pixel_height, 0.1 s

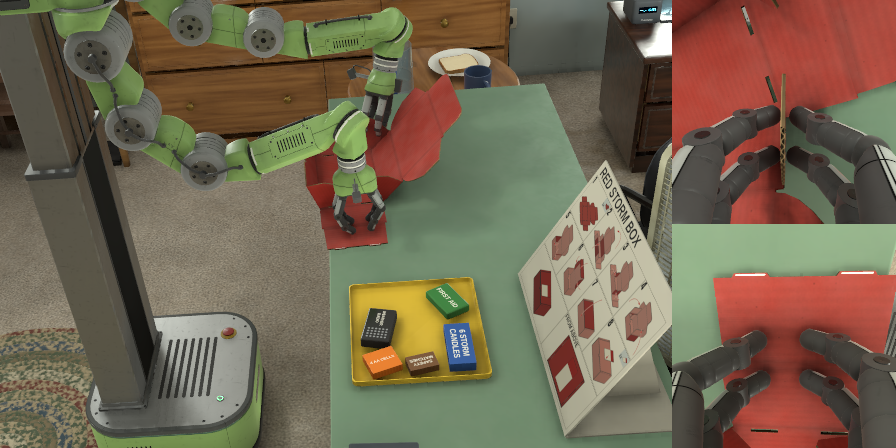R -33 1154 1573, 6 100 0, -99 6 -8, 24, tips 18 -20 146, 18 20 146, -18 20 147, -18 -20 147. L 8 1116 1913, -24 94 -26, 28 32 91, 6, tips 18 11 146, 18 -10 147, -18 -10 147, -18 10 147. Base. Camera 1172, -4 59 81, 100 8 0

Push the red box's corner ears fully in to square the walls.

R358225007500500500507t500501500i500507503m500506502r500500500 L373128056500500500495t500496500i500506500m500505500r500494500 B500500500
